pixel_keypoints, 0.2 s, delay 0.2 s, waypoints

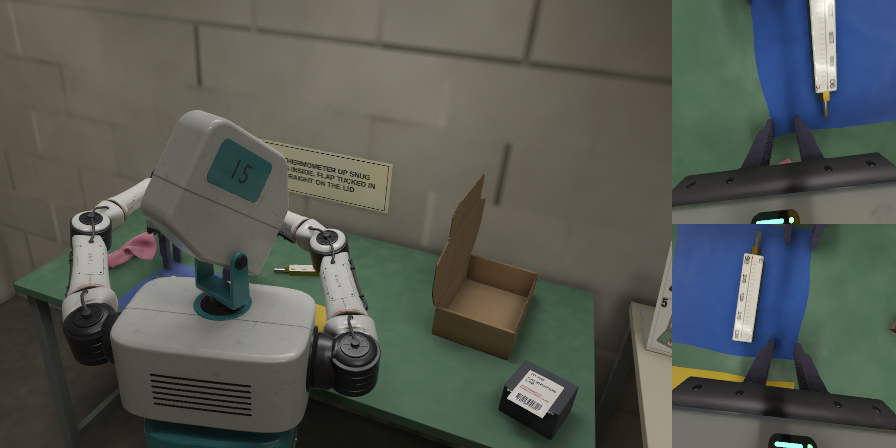R -297 154 1557, -28 80 53, 40 -41 82, 36. L -479 110 1625, -5 88 47, -40 41 -82, 35. Camera 901, 5 -88 -47

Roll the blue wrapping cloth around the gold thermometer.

R402534502389590502400576502 L334503502331564502343551502
